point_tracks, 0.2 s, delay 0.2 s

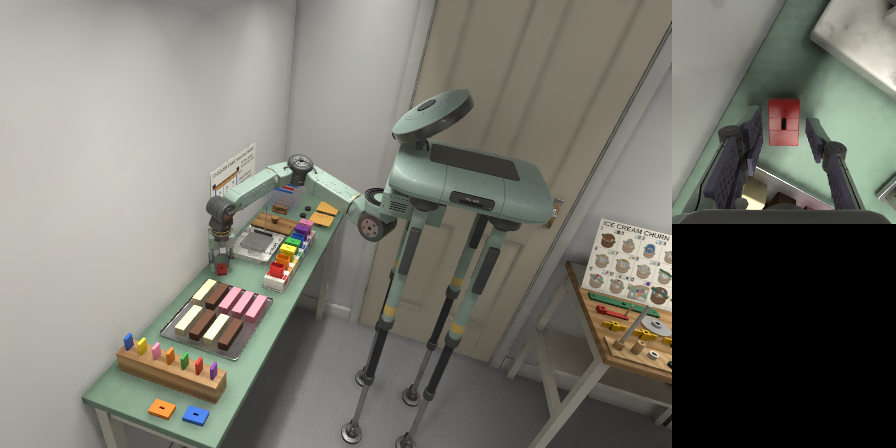R -409 142 1390, -17 78 61, 95 -4 32, 46. Base. Camera 947, 14 -84 -53
0: (220.4, 237.4, 1.317)
1: (211.0, 263.4, 1.380)
2: (230.2, 262.0, 1.401)
base: (0.000, 0.000, 0.000)

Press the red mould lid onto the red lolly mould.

0: (220.7, 240.1, 1.323)
1: (211.4, 265.9, 1.386)
2: (230.5, 264.5, 1.407)
